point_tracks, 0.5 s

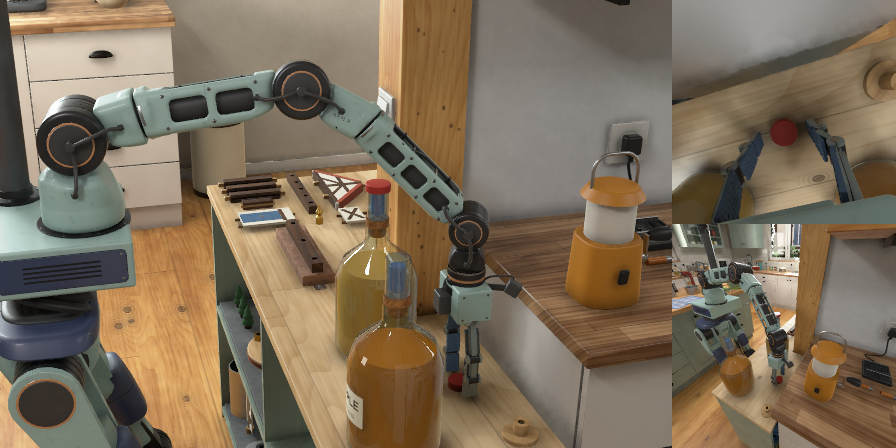R 218 260 1747, 0 92 39, 25 38 -89, 75. Base. Camera 946, 0 -92 -39
0: (463.1, 311.0, 1.700)
1: (450.3, 358.3, 1.789)
2: (469.8, 386.3, 1.705)
base: (0.000, 0.000, 0.000)

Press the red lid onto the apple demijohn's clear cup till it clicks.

0: (463.0, 310.9, 1.700)
1: (454.3, 364.0, 1.771)
2: (465.4, 379.8, 1.723)
